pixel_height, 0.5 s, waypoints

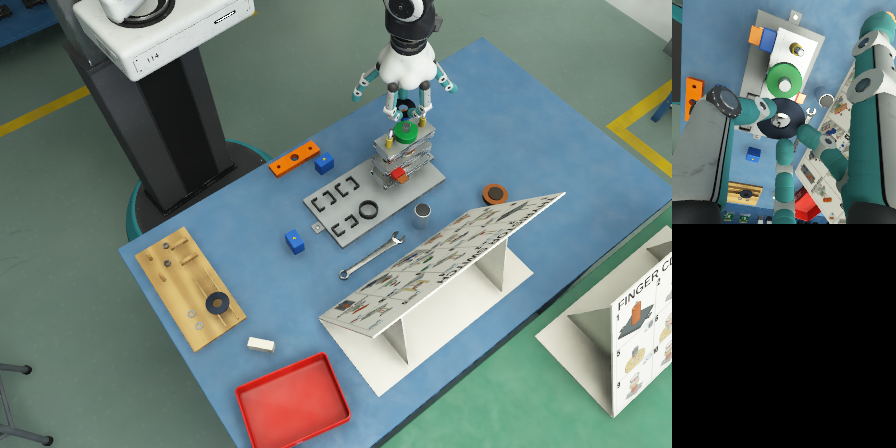R 128 766 689, 7 100 1, 3 1 -100, 30, tips 0 -25 145, 95 -31 143, 12 17 145, -13 20 146, -90 -29 145. Base. Camera 1025, 0 87 49, 100 0 0

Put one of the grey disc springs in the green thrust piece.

R408117207499491499485t500509496i505498496m496495497r504493496l501500501 B500500500
